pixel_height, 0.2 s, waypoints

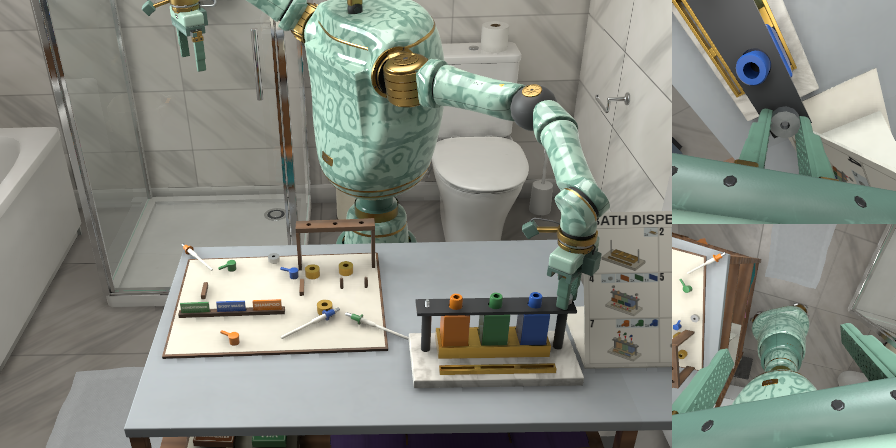R -367 612 1764, 0 100 0, -47 0 88, 110. L 407 887 1141, 0 100 0, 65 0 76, 25. Base. Camera 1032, -2 53 85, 100 3 0

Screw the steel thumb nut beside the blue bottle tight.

R191058418500500500500 L565297145500501501494 B500500500
